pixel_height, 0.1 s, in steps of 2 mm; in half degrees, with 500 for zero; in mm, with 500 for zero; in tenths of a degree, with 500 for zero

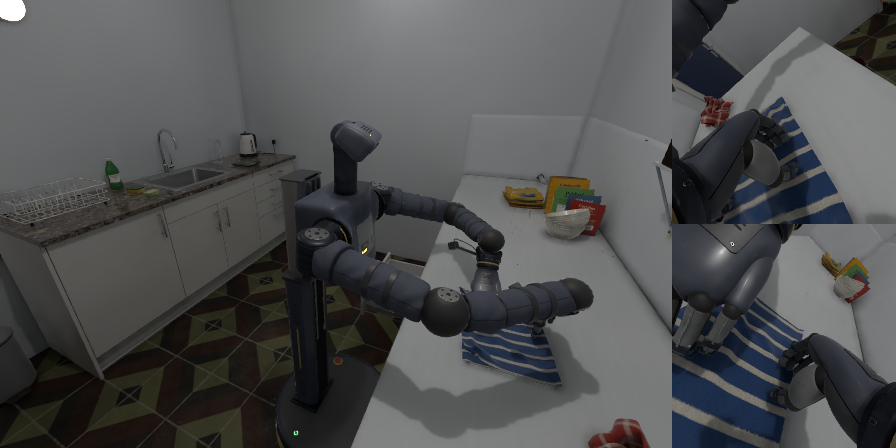R 539 611 650, 1 100 3, 38 -3 92, 36, tips 15 21 125, 21 72 125, 4 72 125, -12 73 121, -28 75 109. L 400 611 706, -1 100 -3, 38 3 93, 36, tips 15 -21 124, 21 -73 125, 4 -73 125, -13 -73 122, -27 -74 109. Base. Camera 1525, -1 41 91, 100 1 0

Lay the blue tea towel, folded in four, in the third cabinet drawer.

R531329452500500500501t501499499i500500500m500500500r500500500l500500500 L473315452500500500499t500500500i500500500m500500500r500500500l500500500
